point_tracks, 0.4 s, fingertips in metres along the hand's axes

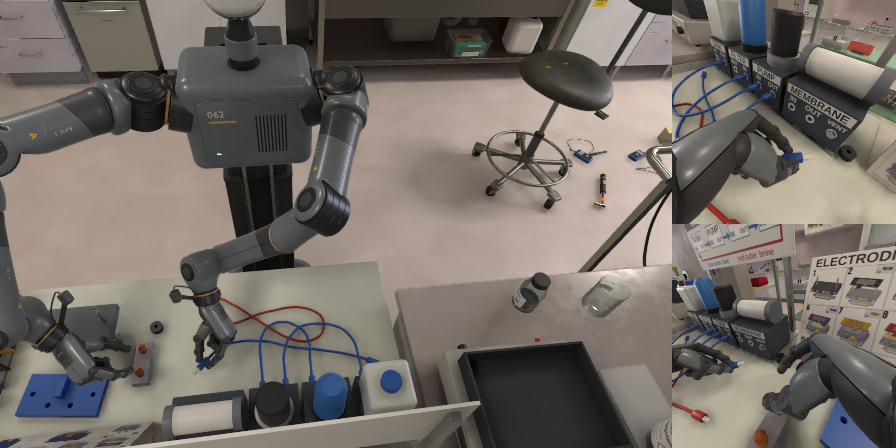R -478 309 978, 58 27 77, 39 74 -55, 19, tips 26 20 124, 26 72 125, 6 40 65, -13 38 59. L -312 321 1043, -43 87 24, -89 -45 6, 0, tips 24 -36 123, 25 -62 126, 6 -40 65, -13 -38 59. Base. Camera 1937, 6 -62 -78
0: (66.0, 359.4, 0.885)
1: (121.1, 352.9, 0.989)
2: (123.3, 368.8, 0.967)
3 thumb: (0.026, 0.020, 0.124)
4 index: (0.026, 0.072, 0.125)
5 middle: (0.006, 0.040, 0.065)
6 ring: (-0.013, 0.038, 0.059)
10: (223.1, 316.0, 1.014)
11: (201.2, 355.0, 1.044)
12: (208.4, 359.0, 1.043)
13 thumb: (0.024, -0.036, 0.123)
14 index: (0.025, -0.062, 0.126)
15 middle: (0.006, -0.040, 0.065)
16 ring: (-0.013, -0.038, 0.059)
base: (0.000, 0.000, 0.000)

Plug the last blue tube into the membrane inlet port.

0: (66.0, 359.4, 0.885)
1: (121.2, 352.9, 0.989)
2: (123.4, 368.8, 0.967)
4 index: (0.026, 0.071, 0.125)
10: (224.1, 314.3, 1.017)
11: (208.4, 358.4, 1.040)
12: (216.8, 360.1, 1.043)
13 thumb: (0.025, -0.048, 0.120)
14 index: (0.024, -0.053, 0.123)
16 ring: (-0.013, -0.038, 0.060)
